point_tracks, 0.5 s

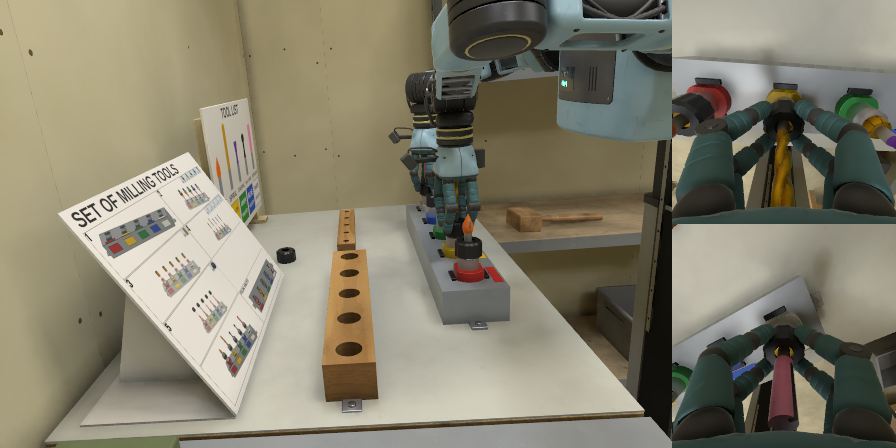R 217 -92 1128, 9 95 29, 48 -30 83, 18, tips 20 -16 129, 19 18 131, -19 17 130, -19 -17 130. L 209 -5 840, 8 95 29, -3 -29 96, 20, tips 20 17 130, 19 -19 131, -19 -16 130, -19 16 130. Base. Camera 376, -9 -95 -29
0: (425.6, 132.2, 1.092)
1: (424.9, 185.6, 1.112)
2: (430.0, 181.8, 1.143)
3: (0.020, -0.016, 0.129)
4: (0.019, 0.018, 0.131)
5: (-0.019, 0.017, 0.130)
6: (-0.019, -0.017, 0.130)
10: (453.8, 151.7, 0.806)
11: (451.7, 216.9, 0.859)
12: (457.7, 223.4, 0.821)
13: (0.020, 0.017, 0.130)
14: (0.019, -0.019, 0.131)
15: (-0.019, -0.016, 0.130)
16: (-0.019, 0.016, 0.130)
base: (0.000, 0.000, 0.000)

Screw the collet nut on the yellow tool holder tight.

0: (425.8, 131.7, 1.093)
1: (429.6, 185.9, 1.100)
2: (425.3, 180.6, 1.156)
3: (0.019, -0.026, 0.130)
4: (0.019, 0.027, 0.131)
5: (-0.019, 0.027, 0.130)
6: (-0.019, -0.028, 0.130)
10: (453.3, 151.5, 0.806)
11: (442.7, 216.5, 0.866)
12: (466.9, 223.5, 0.815)
13: (0.019, 0.027, 0.130)
14: (0.019, -0.028, 0.131)
15: (-0.019, -0.027, 0.131)
16: (-0.019, 0.028, 0.131)
